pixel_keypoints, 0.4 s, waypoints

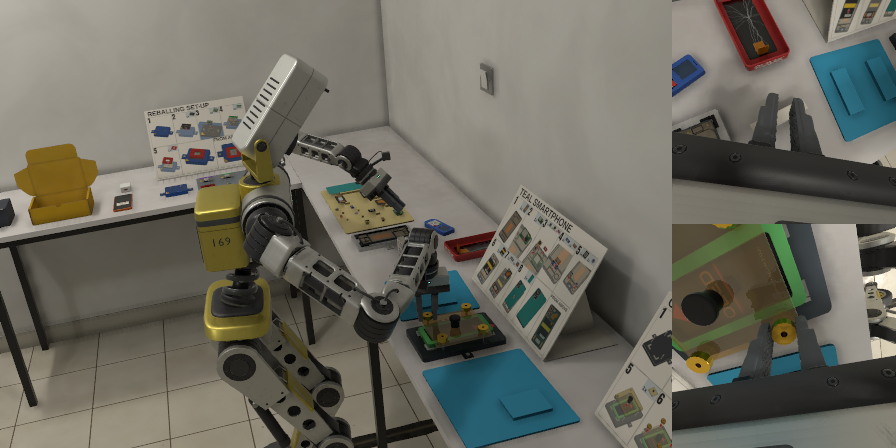R 230 228 1844, 10 90 42, -99 12 -2, 25. L 189 -52 2183, 73 69 3, -37 42 -82, 14. Base. Camera 1835, -10 -90 -42

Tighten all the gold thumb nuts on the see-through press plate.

R587571500601631499578634500 L533431500 B500500500
